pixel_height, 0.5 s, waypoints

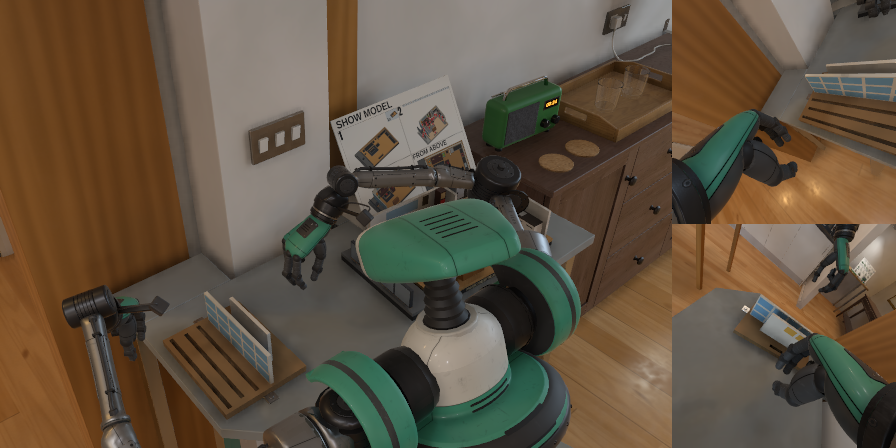R -71 951 1095, 1 100 -1, -81 0 -58, 17, tips 15 31 124, 23 63 126, 6 63 125, -10 41 66, -21 39 59. L -382 926 887, 1 100 0, 8 0 -100, 32, tips 15 -23 125, 24 -70 126, 7 -70 125, -10 -40 66, -21 -39 60. Base. Camera 1070, -1 59 80, 100 1 0

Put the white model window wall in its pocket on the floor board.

R234309127501492501501t500500500i500500500m500500500r500500500l500500500 L133343144t500500500m500500500r500500500l500500500 B500500500
